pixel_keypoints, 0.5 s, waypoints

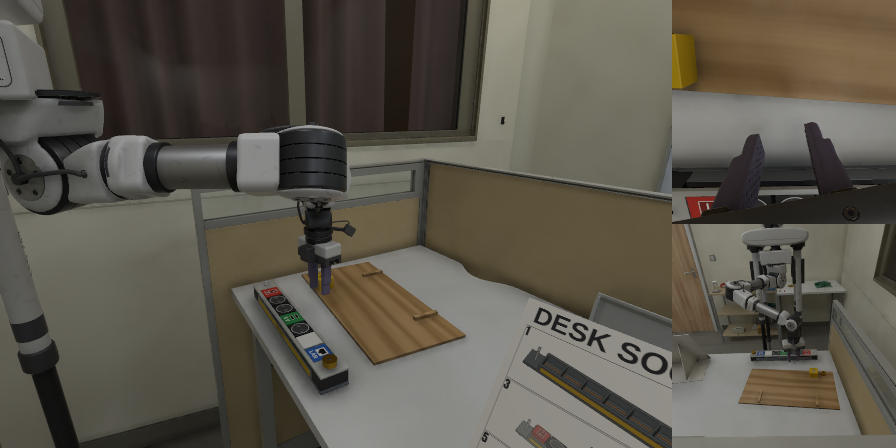R -40 153 903, 1 96 28, 65 21 -73, 36. Base. Camera 480, -1 -96 -29

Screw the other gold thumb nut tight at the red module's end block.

R479498635470558615489561646 B500500500
